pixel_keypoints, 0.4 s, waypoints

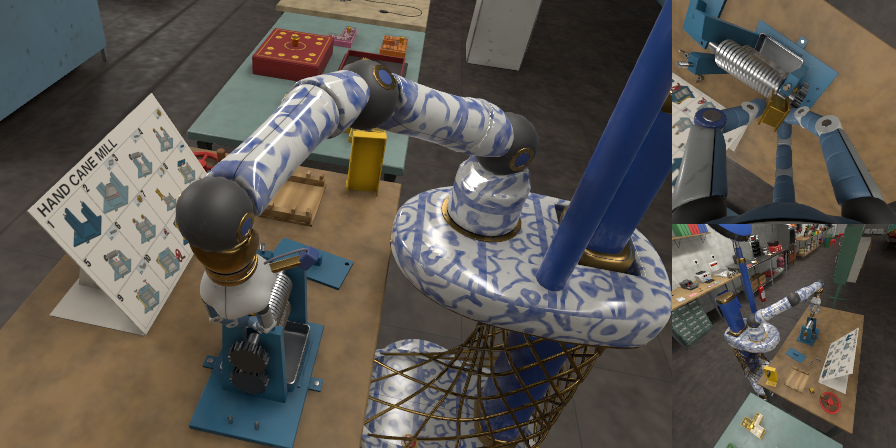R -119 128 718, 0 55 84, -20 82 -54, 14, tips 0 -31 146, 6 4 145, -6 4 145. Base. Camera 807, 8 -76 -65

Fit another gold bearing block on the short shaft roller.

R400582504416631498411650509t500521491i485486488m515486487 B500500500
